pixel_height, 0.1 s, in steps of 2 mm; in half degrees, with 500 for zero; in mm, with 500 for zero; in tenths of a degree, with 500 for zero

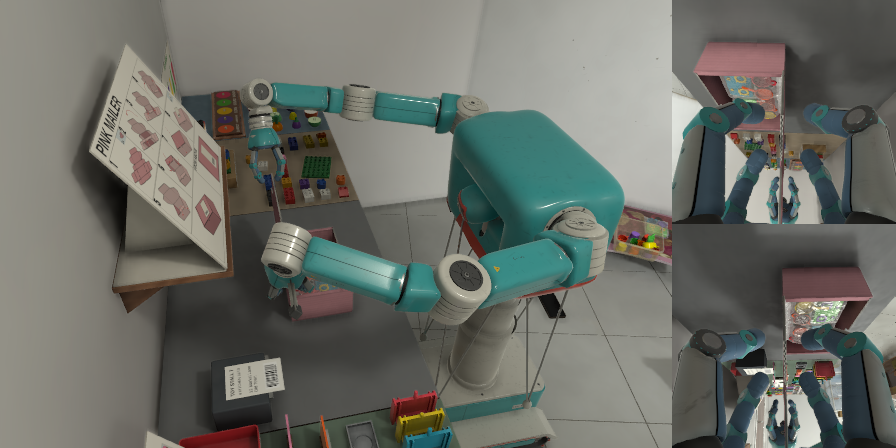R -171 719 1050, 14 85 -51, 81 -40 -44, 44, tips 0 -30 123, 28 0 123, 0 28 122, -28 0 122. L -95 719 693, -8 85 52, -55 40 -73, 47, tips 0 31 123, 30 0 123, 0 -30 123, -30 0 123. Base. Camera 1721, 0 64 77, 100 0 0

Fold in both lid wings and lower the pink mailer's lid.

R269179498500500500493t500504500i496500500m500497500r503500500 L287277498500500500491t500495500i495500500m500505500r505500500 B500500500
